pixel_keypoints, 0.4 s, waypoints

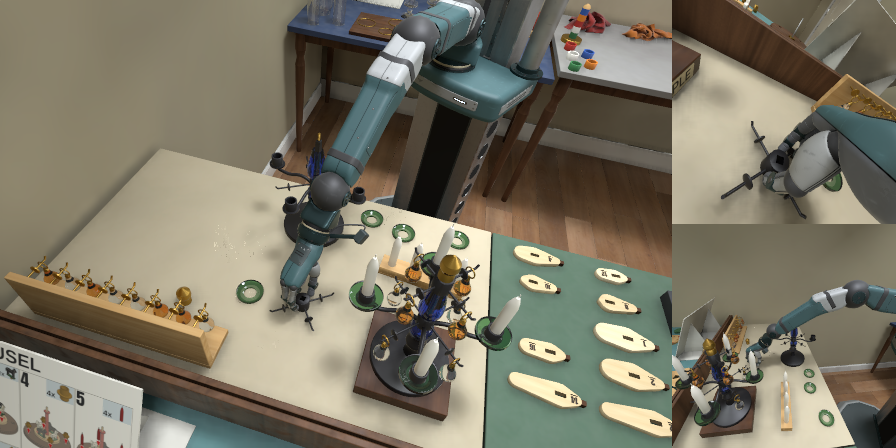R -70 156 879, 1 73 68, -64 52 -56, 19, tips 15 22 124, 16 69 126, 6 44 74. Base. Camera 785, 8 -67 -73

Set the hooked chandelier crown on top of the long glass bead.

R462552500469605494462615506t500506500i500491499m500500499 B500500500
